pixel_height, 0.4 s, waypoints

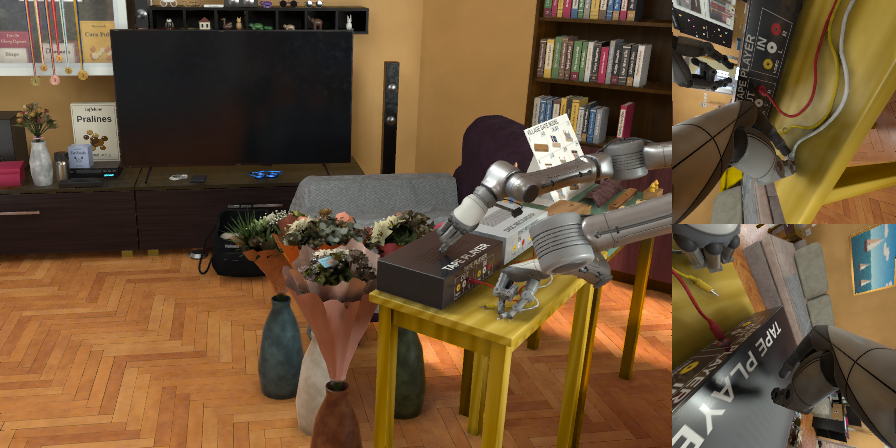R 298 682 1777, -48 82 30, -53 0 -85, 7, tips 16 34 134, 17 68 135, 7 47 81, -11 43 72. L 426 779 1597, -42 82 -39, 68 0 -74, 1, tips 16 -38 135, 17 -64 136, 7 -47 80, -11 -44 71. Base. Camera 795, 0 33 94, 100 -1 0

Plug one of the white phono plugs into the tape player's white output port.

R445245113500500500501t500500500i500501500m500499499r500501500 L506310015500500500499t501491497i502509497m500500497r500500498 B500500500
